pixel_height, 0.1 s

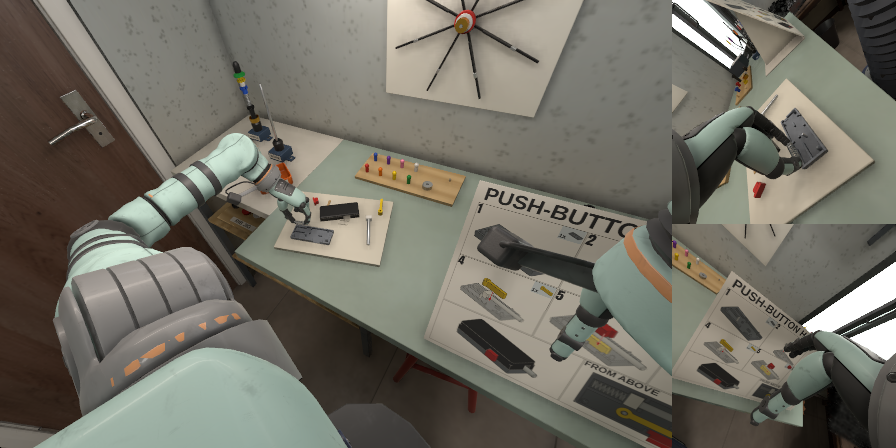R 196 273 113, 0 100 0, 77 0 63, 81, tips 13 -10 103, 18 89 104, 3 90 105. L -148 521 476, 0 100 1, -97 0 24, 12, tips 13 -22 104, 13 -55 105, 5 -38 53. Camera 567, -9 75 66, 99 11 0

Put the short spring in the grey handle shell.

R589310294500500500500 L299221044499506500488t501488496i502513496m500500500
